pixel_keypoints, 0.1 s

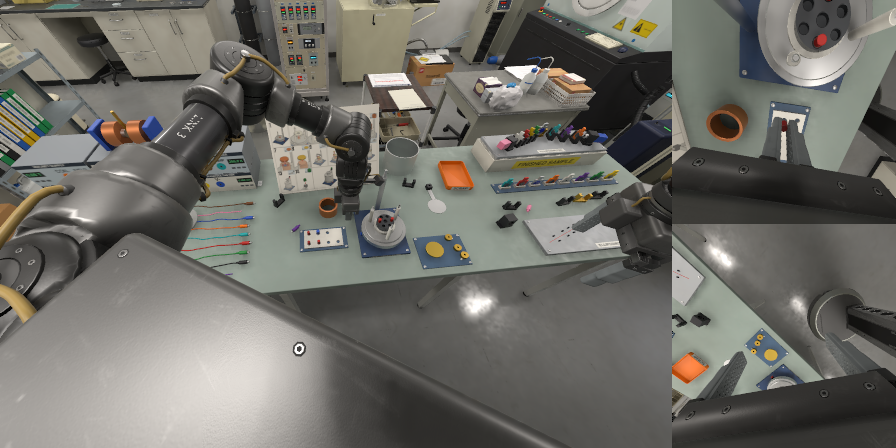R 460 50 410, 0 56 83, -41 75 -51, 110. L 39 -30 728, 0 57 82, 3 82 -57, 9. Base. Camera 1548, 0 -57 -82

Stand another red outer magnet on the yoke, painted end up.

R828479501 L529432455525477465524470458 B500500500
